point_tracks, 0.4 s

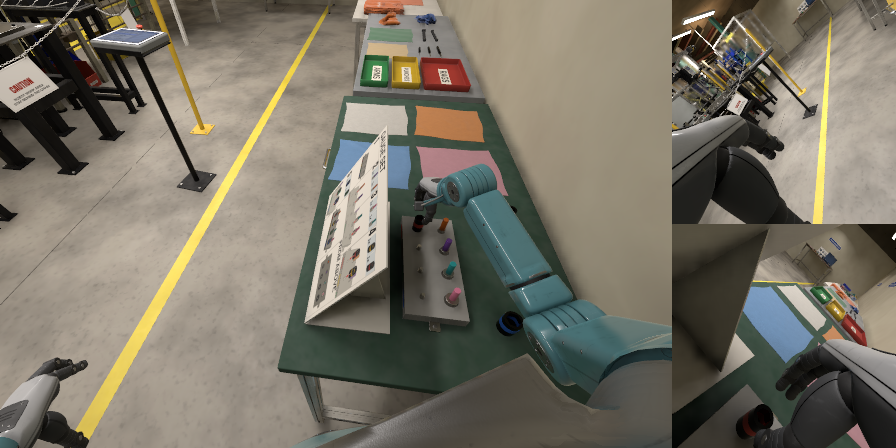R 226 -33 749, -1 61 79, -5 -79 61, 47, tips 15 16 124, 21 78 126, 4 78 125. L -416 289 465, -9 51 86, 43 79 -43, 96, tips 15 12 123, 21 -106 124, 4 -106 125. Base. Head -20 49. Camera 1492, 0 -66 -75
0: (434.7, 176.0, 0.654)
1: (424.9, 220.2, 0.729)
2: (418.8, 200.7, 0.769)
3: (0.015, 0.016, 0.124)
4: (0.021, 0.078, 0.126)
5: (0.004, 0.078, 0.125)
10: (12.8, 404.3, 0.362)
11: (79.2, 442.3, 0.440)
12: (75.6, 365.9, 0.489)
13: (0.015, 0.012, 0.123)
14: (0.021, -0.106, 0.124)
15: (0.004, -0.106, 0.125)
base: (0.000, 0.000, 0.000)
head: (-0.353, 0.851)

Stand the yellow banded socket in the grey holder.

0: (457.1, 164.0, 0.641)
1: (444.7, 211.1, 0.714)
2: (438.8, 190.0, 0.758)
3: (0.015, 0.013, 0.124)
4: (0.021, 0.081, 0.126)
5: (0.004, 0.081, 0.125)
10: (12.9, 404.1, 0.362)
11: (79.3, 442.1, 0.440)
12: (75.7, 365.7, 0.490)
head: (-0.356, 0.851)
